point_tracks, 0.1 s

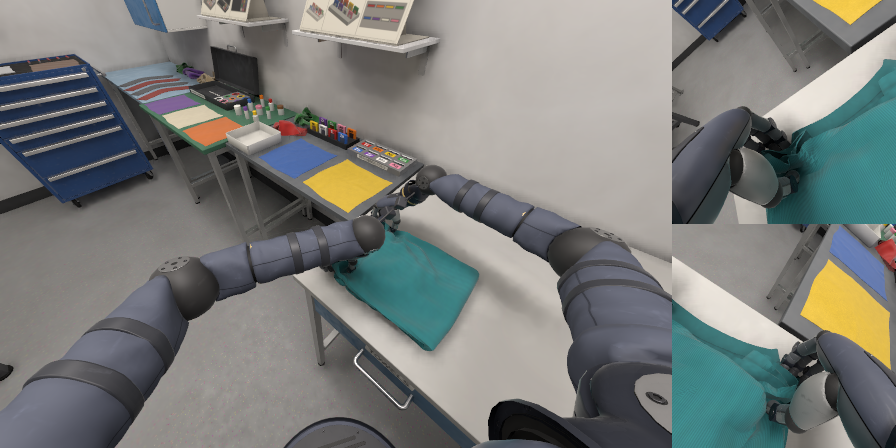R 151 13 768, 2 80 60, -72 -40 56, 33, tips 15 23 124, 21 71 125, 4 71 125, -13 70 122, -28 71 110. L 22 115 666, 15 73 66, 72 38 -58, 25, tips 16 -30 123, 21 -69 124, 4 -71 124, -13 -70 122, -27 -72 109. Base. Head -14 45. Camera 1392, 0 -71 -71
0: (387.4, 193.7, 0.696)
1: (390.5, 230.6, 0.753)
2: (376.4, 223.6, 0.783)
3: (0.015, 0.023, 0.124)
4: (0.021, 0.071, 0.125)
5: (0.004, 0.071, 0.125)
6: (-0.013, 0.070, 0.122)
7: (-0.028, 0.071, 0.110)
10: (336.5, 234.3, 0.586)
11: (349.3, 269.4, 0.653)
12: (337.0, 261.4, 0.679)
13: (0.016, -0.030, 0.123)
14: (0.021, -0.069, 0.124)
15: (0.004, -0.071, 0.124)
16: (-0.013, -0.070, 0.122)
17: (-0.027, -0.072, 0.109)
base: (0.000, 0.000, 0.000)
head: (-0.243, 0.787)

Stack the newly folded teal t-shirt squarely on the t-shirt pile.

0: (387.4, 194.0, 0.697)
1: (386.4, 228.8, 0.763)
2: (381.1, 226.2, 0.774)
3: (0.018, 0.056, 0.112)
4: (0.021, 0.055, 0.121)
5: (0.004, 0.064, 0.123)
6: (-0.013, 0.067, 0.121)
7: (-0.028, 0.069, 0.109)
10: (336.4, 234.2, 0.587)
11: (346.2, 267.2, 0.660)
12: (340.8, 263.8, 0.672)
13: (0.020, -0.065, 0.106)
14: (0.020, -0.049, 0.118)
15: (0.004, -0.060, 0.121)
16: (-0.013, -0.067, 0.122)
17: (-0.027, -0.069, 0.109)
head: (-0.242, 0.788)
